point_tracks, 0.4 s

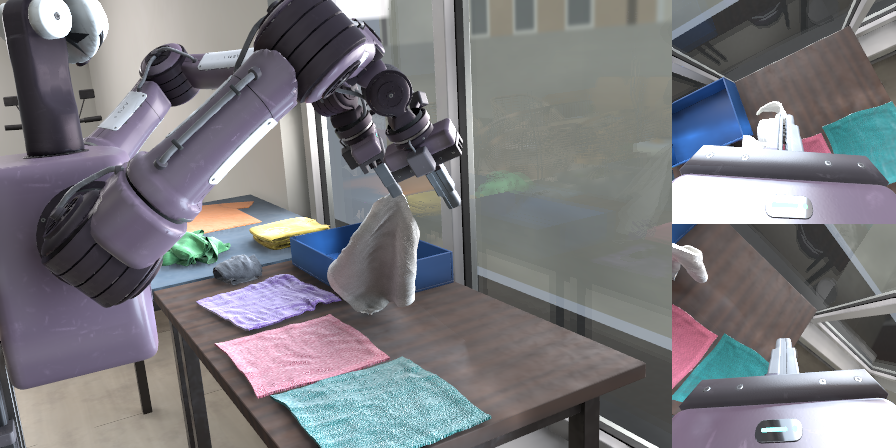R 184 -40 1070, 53 75 39, 82 -35 -44, 0. L 106 -64 1232, 53 76 39, 2 44 -90, 3. Base. Camera 544, -8 -97 -25
0: (414.3, 137.1, 1.024)
1: (445.3, 200.2, 1.075)
2: (456.6, 195.6, 1.066)
10: (359.6, 134.7, 1.186)
11: (393.9, 190.3, 1.222)
12: (392.6, 185.4, 1.242)
base: (0.000, 0.000, 0.000)

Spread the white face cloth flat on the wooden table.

0: (439.5, 144.2, 0.957)
1: (469.0, 210.0, 1.014)
2: (481.4, 205.7, 1.005)
10: (376.7, 133.7, 1.116)
11: (411.0, 192.6, 1.157)
12: (409.4, 186.1, 1.178)
base: (0.009, -0.034, 0.001)
